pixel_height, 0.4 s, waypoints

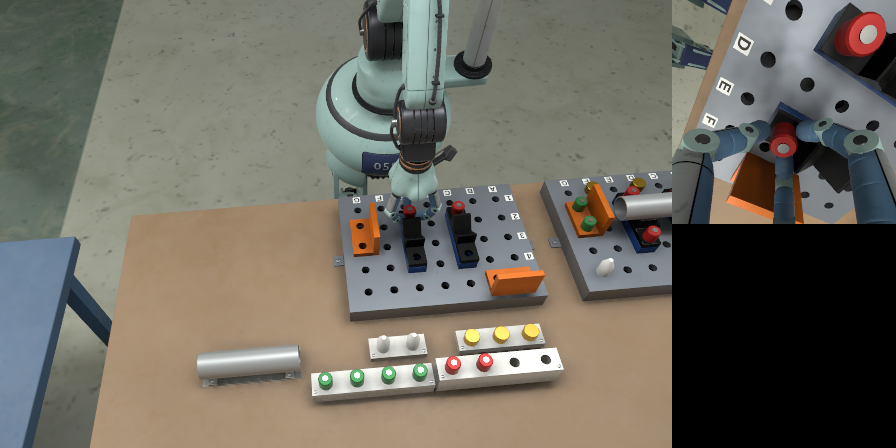R 123 871 662, 1 100 2, 10 2 -99, 27, tips 0 -23 145, 19 11 145, -18 11 144. Base. Camera 961, -2 81 59, 100 3 0

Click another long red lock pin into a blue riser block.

R411206115500502500509t500496502i504502502m495502502 B500500500
